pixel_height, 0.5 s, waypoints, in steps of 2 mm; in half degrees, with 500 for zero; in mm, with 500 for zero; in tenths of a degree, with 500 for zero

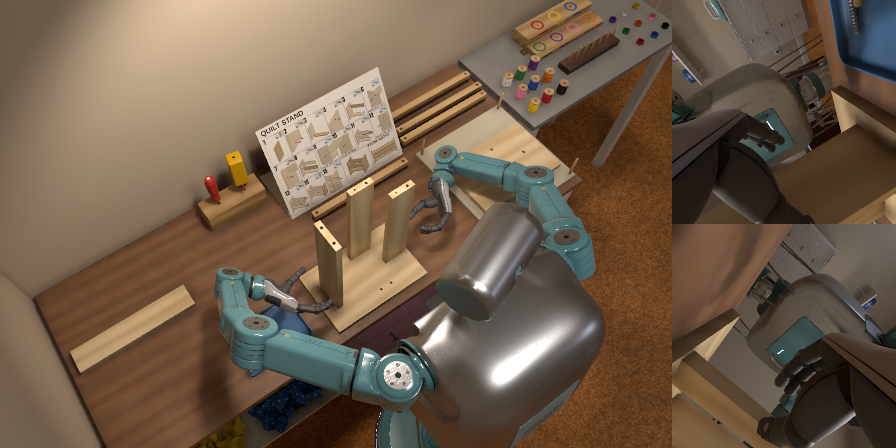R 198 1453 861, -81 0 -58, 58 -1 -81, 38, tips 15 20 124, 21 73 125, 4 73 125. L -84 1440 660, 78 28 56, -58 0 81, 96, tips 15 12 123, 21 -105 125, 4 -106 125. Base. Camera 2397, -2 86 51, 100 2 0

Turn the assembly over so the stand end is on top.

R398233472500501501501t500499501i500500500m500500500 L328279473500501500499t500499500i500500500m500500500 B500500500
